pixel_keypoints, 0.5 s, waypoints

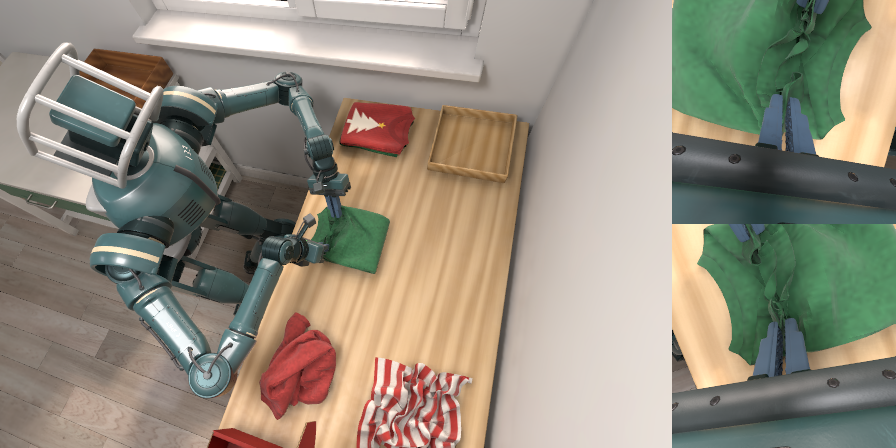R -37 66 1101, 49 1 87, 84 27 -47, 5. L 0 -33 1141, 21 81 54, -88 -8 46, 6. Base. Camera 1045, -14 -42 -89

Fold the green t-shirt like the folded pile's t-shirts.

R461536502483532500488534504 L489428502495481500501482504 B500500500
